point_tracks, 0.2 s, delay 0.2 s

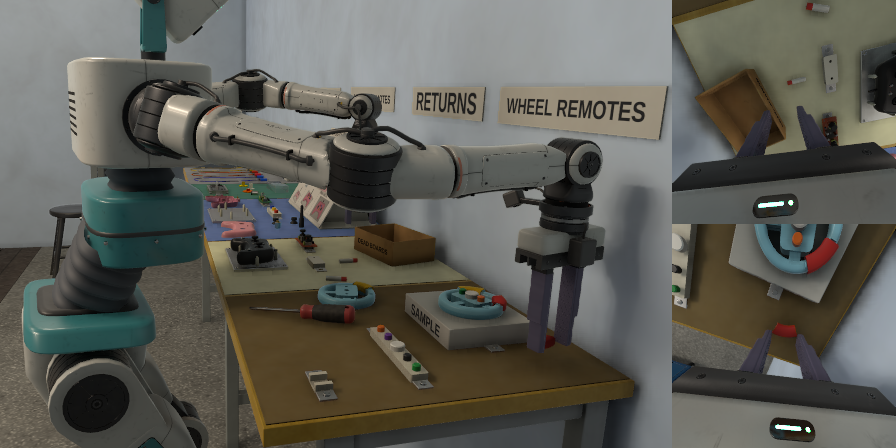R 311 167 852, -3 98 22, 86 -8 50, 46. L 58 -13 1386, -4 98 22, -98 1 -21, 48. Base. Camera 379, 4 -98 -22
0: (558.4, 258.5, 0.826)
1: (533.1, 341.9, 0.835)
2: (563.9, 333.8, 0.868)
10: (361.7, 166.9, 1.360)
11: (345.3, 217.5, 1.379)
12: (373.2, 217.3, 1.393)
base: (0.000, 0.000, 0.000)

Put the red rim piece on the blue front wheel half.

0: (521.0, 215.7, 0.852)
1: (498.4, 297.1, 0.861)
2: (525.6, 290.8, 0.895)
10: (361.6, 166.9, 1.360)
11: (345.2, 217.5, 1.379)
12: (373.1, 217.3, 1.393)
